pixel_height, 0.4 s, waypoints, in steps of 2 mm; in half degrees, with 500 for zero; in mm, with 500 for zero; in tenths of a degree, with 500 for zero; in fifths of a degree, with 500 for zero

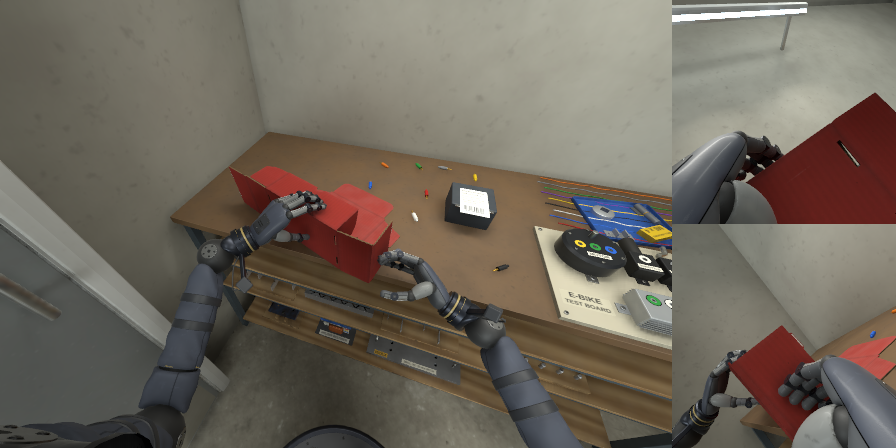R 108 477 318, -100 4 3, 2 -33 94, 61, tips 15 8 124, 21 85 126, 4 84 125, -12 85 121, -27 88 109. L -57 427 436, 76 44 47, -41 90 -17, 85, tips 15 3 124, 21 -97 125, 4 -97 125, -12 -96 121, -28 -97 106. Base. Head 8 45. Camera 1367, 0 71 71, 100 0 0

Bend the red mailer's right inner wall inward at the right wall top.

R377251442502498466501t500500500i500500500m500501500r500501500l500499500 L311224464498500502485t500499500i501515502m500509500r500500500l500500500 B500500500
